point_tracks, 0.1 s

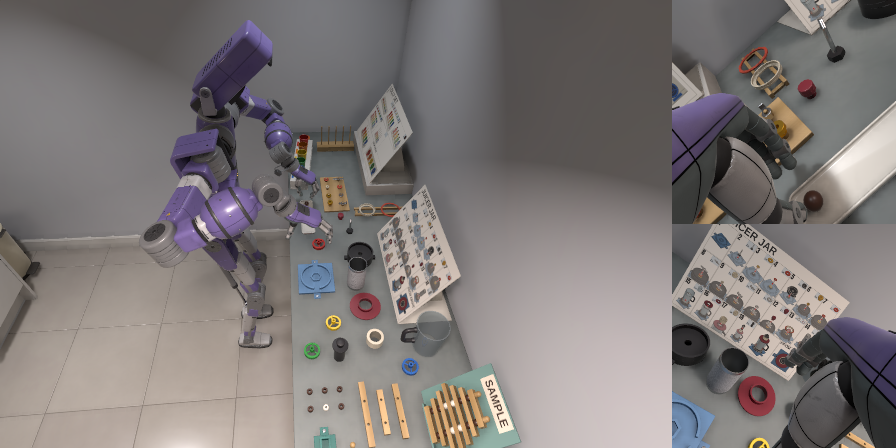R -83 33 1181, -4 69 72, 100 -3 9, 96, tips 15 -12 123, 21 106 124, 4 106 125, -13 107 122. L -127 -129 1702, -5 69 72, -100 -9 2, 29, tips 15 -24 125, 23 -69 125, 6 -69 125, -10 -40 66. Base. Camera 2070, 4 -69 -72
0: (306.9, 205.0, 1.095)
1: (287.8, 234.9, 1.176)
2: (326.7, 233.5, 1.187)
3: (0.015, -0.012, 0.123)
4: (0.021, 0.106, 0.124)
5: (0.004, 0.106, 0.125)
6: (-0.013, 0.107, 0.122)
10: (305.2, 171.2, 1.615)
11: (299.7, 192.6, 1.702)
12: (311.2, 193.6, 1.701)
13: (0.015, -0.024, 0.125)
14: (0.023, -0.069, 0.125)
15: (0.006, -0.069, 0.125)
16: (-0.010, -0.040, 0.066)
base: (0.000, 0.000, 0.000)

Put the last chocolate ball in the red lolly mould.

0: (306.9, 204.9, 1.095)
1: (287.7, 234.8, 1.176)
2: (326.6, 233.4, 1.187)
10: (305.0, 172.2, 1.617)
11: (299.5, 193.6, 1.704)
12: (311.0, 194.6, 1.703)
